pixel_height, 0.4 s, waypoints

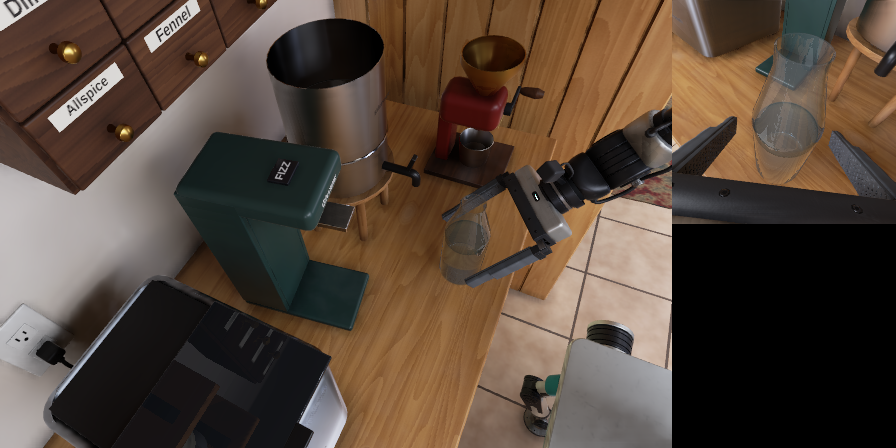R 146 677 418, -78 61 -11, -14 0 99, 128. Camera 759, -10 81 58, 99 12 0

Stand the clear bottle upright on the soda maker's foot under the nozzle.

R457250071500500500500
